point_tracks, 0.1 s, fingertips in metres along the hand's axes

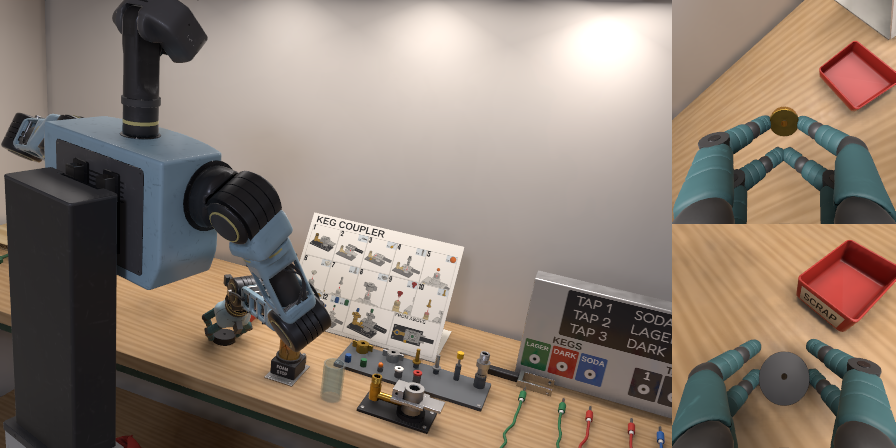R -280 259 1742, -36 50 79, 89 -6 45, 46, tips 19 -31 131, 19 31 131, -19 33 131, -19 -33 131. L -399 63 1846, 15 63 77, 50 62 -60, 23, tips 19 19 130, 19 -19 130, -19 -6 126, -19 5 126. Base. Camera 1730, 11 -94 -33
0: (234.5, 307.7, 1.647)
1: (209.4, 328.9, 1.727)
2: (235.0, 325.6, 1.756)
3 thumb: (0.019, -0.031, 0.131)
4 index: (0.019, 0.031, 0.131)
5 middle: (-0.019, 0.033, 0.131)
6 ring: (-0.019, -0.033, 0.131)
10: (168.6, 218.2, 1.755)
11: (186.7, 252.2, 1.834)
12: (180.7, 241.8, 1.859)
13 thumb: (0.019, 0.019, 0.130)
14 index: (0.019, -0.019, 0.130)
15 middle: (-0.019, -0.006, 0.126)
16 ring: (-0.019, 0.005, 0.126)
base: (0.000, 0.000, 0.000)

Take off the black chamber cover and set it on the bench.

0: (234.8, 308.7, 1.648)
1: (208.4, 330.1, 1.726)
2: (236.7, 326.4, 1.759)
3 thumb: (0.019, -0.037, 0.131)
4 index: (0.019, 0.038, 0.131)
5 middle: (-0.019, 0.026, 0.130)
6 ring: (-0.019, -0.026, 0.130)
10: (168.7, 218.2, 1.755)
11: (185.7, 250.2, 1.839)
12: (181.9, 243.6, 1.855)
13 thumb: (0.019, 0.001, 0.123)
14 index: (0.019, 0.009, 0.116)
15 middle: (-0.019, 0.007, 0.119)
16 ring: (-0.019, -0.008, 0.118)
